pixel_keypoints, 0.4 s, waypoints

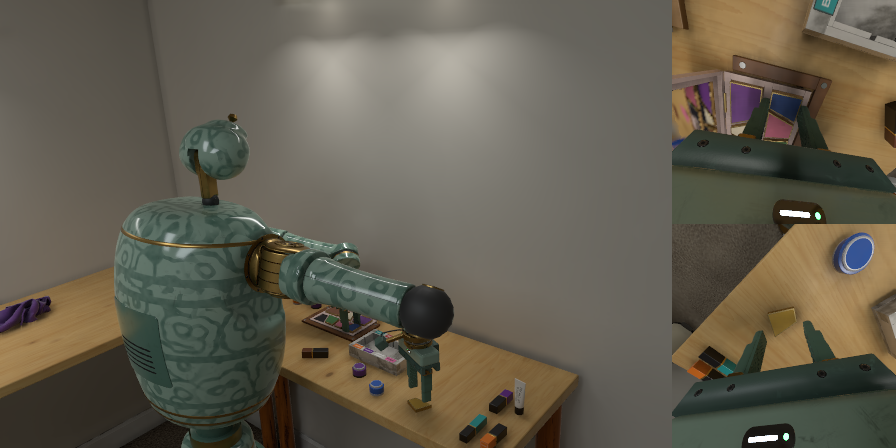R 192 379 1352, 7 95 31, -36 -26 90, 52. L 45 292 1718, 9 94 33, -67 31 -67, 39. Base. Camera 837, -7 -95 -31

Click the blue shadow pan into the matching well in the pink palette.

R580675500 L511592500506655497523639503 B500500500
